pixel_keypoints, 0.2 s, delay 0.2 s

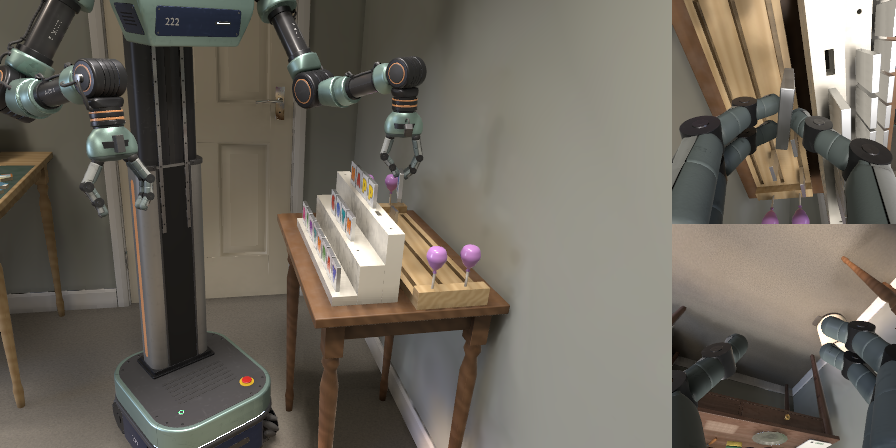R -406 -35 1017, 8 97 22, 73 -21 65, 56, tips 0 -37 145, 12 36 146, -12 36 146. L 160 -129 1309, 0 93 37, -100 -1 1, 5, tips 0 12 145, 12 -10 147, -12 -11 146. Base. Camera 630, 6 -93 -37

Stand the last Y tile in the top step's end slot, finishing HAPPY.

R276376500265478498307465502t500500500i500500500m500500500 L546351478542426478548425481t500490496i500509496m500508496 B500500500
